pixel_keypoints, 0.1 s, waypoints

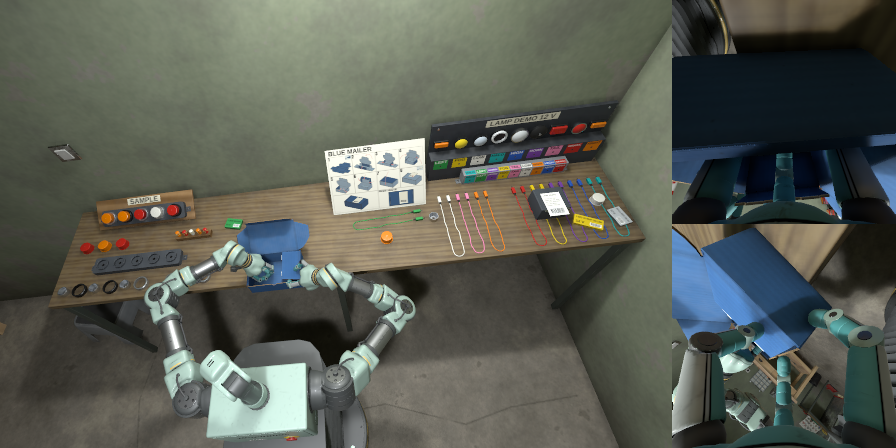R -158 214 1459, -61 14 78, -1 98 -18, 56, tips 0 -34 146, 43 13 146, -26 15 145. L -283 207 1550, 42 42 81, -51 -62 59, 0, tips 0 4 142, 3 -6 143, -7 -3 146. Base. Camera 2238, -10 -54 -83

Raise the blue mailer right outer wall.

R478571511459566504459589503t500500500i482502498m500500500 L416561509432571510435579505t500493497i489510493m517509489 B500500500
